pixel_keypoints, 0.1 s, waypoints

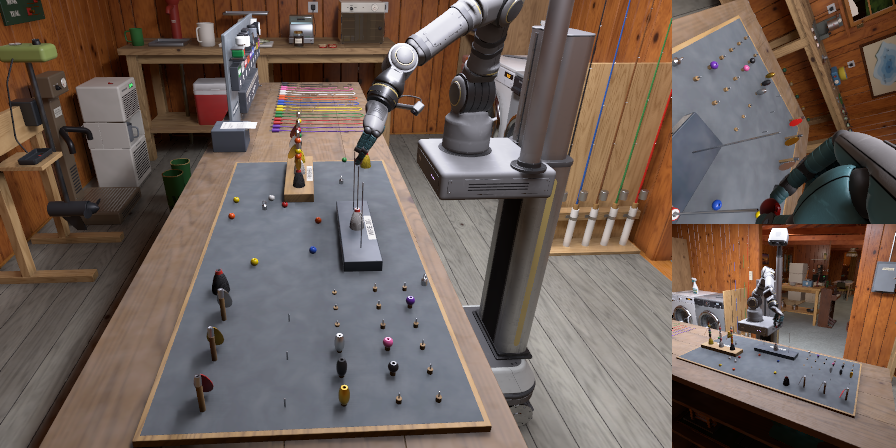R 49 -134 986, -40 81 43, -19 38 -90, 4, tips 13 27 104, 13 51 105, 5 37 59. Base. Camera 535, 0 -89 -46

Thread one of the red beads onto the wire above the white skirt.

R550326505523403501522407507t500503499i501497499m500500500 B500500500
